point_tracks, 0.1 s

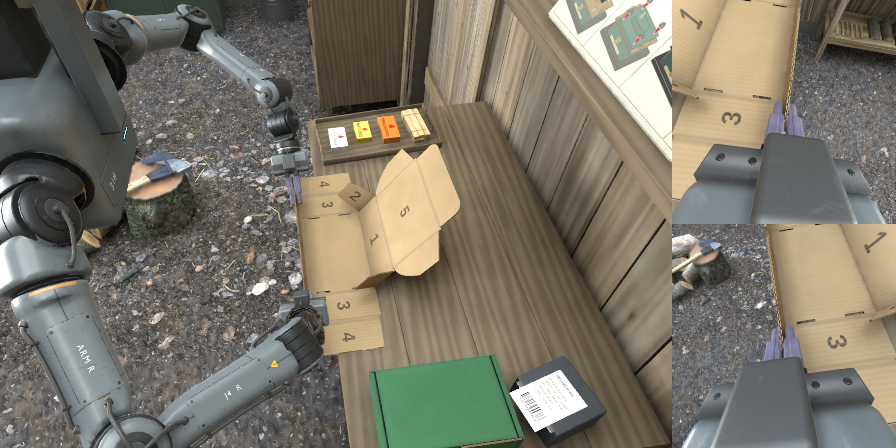R -66 170 1103, -2 -16 99, 99 -16 -1, 6. L -105 -64 1301, 16 99 0, -99 16 0, 6. Base. Camera 989, -5 -65 -76
0: (303.0, 317.2, 0.985)
1: (299.7, 299.4, 1.103)
2: (311.3, 297.6, 1.103)
10: (287.9, 154.2, 1.301)
11: (290.4, 199.7, 1.301)
12: (300.2, 198.1, 1.301)
base: (0.000, 0.000, 0.000)

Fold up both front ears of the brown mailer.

0: (314.7, 315.9, 0.987)
1: (304.8, 297.5, 1.103)
2: (313.9, 297.7, 1.106)
10: (297.2, 153.4, 1.303)
11: (295.1, 198.6, 1.300)
12: (302.6, 198.4, 1.304)
